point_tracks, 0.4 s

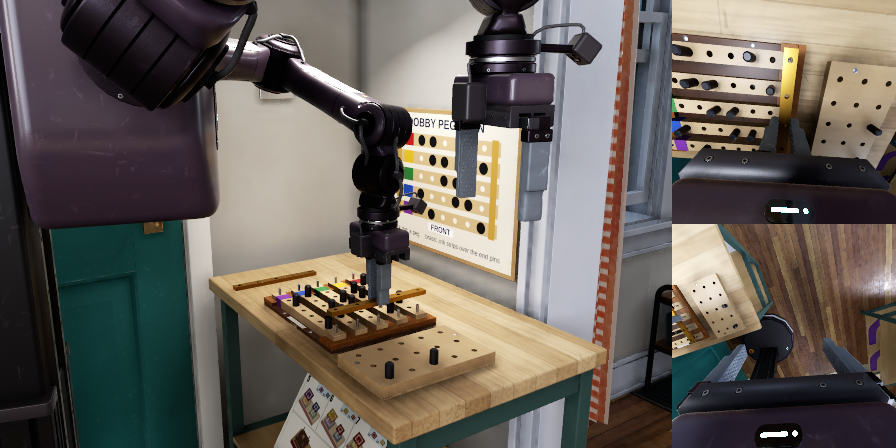R 162 -28 618, 1 97 24, 29 22 -93, 110. L 72 121 1027, 2 97 24, 51 19 -84, 15. Base. Camera 1252, -1 -97 -24
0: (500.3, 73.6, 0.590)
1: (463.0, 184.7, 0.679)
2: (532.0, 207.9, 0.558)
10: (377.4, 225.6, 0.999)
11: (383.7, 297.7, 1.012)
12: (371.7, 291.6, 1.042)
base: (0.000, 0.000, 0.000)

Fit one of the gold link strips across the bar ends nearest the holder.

0: (501.0, 74.0, 0.590)
1: (463.6, 185.1, 0.678)
2: (532.7, 208.5, 0.557)
10: (377.2, 232.0, 1.002)
11: (382.0, 303.0, 1.019)
12: (372.7, 298.1, 1.042)
